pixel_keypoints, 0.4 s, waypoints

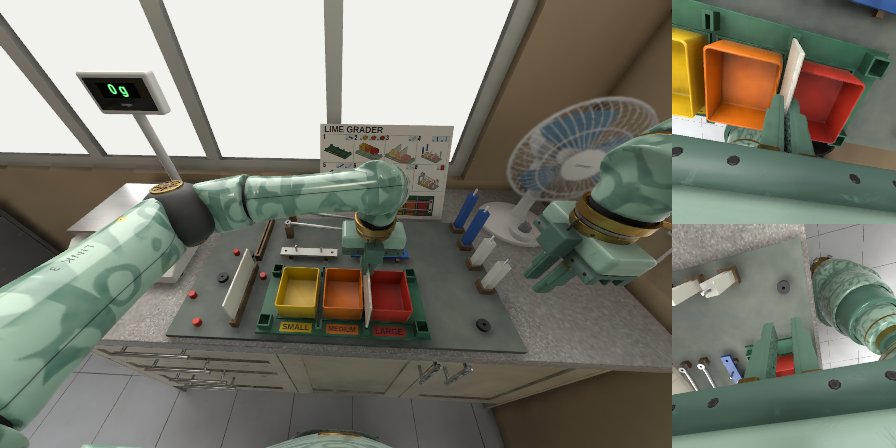R 332 90 366, 0 72 69, -4 69 -72, 16. L 68 96 482, 0 72 70, 100 3 -3, 3. Base. Camera 532, 0 -72 -69

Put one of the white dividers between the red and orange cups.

R760503500 L535518531533572526526572526 B500500500
